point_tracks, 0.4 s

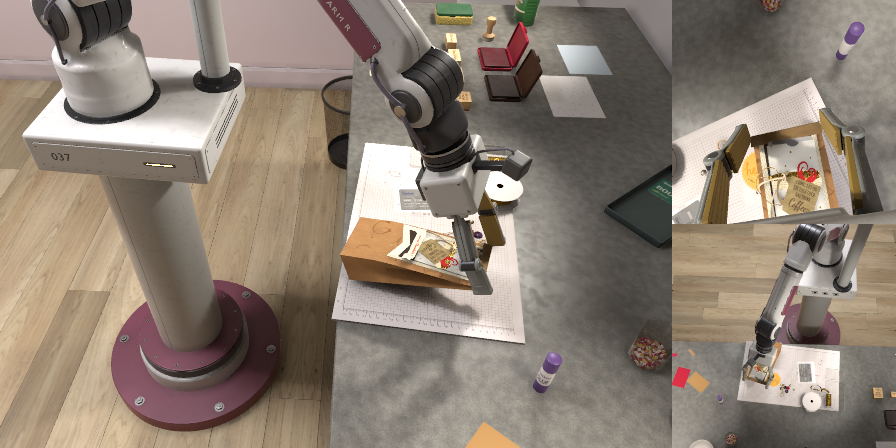R 215 51 798, 41 75 52, -37 66 -66, 86. Camera 1444, 0 -70 -71
0: (462.3, 192.6, 0.736)
1: (494.2, 233.6, 0.833)
2: (479.3, 286.0, 0.763)

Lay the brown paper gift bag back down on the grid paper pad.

0: (481.0, 212.7, 0.751)
1: (485.2, 243.7, 0.869)
2: (493.3, 298.5, 0.795)
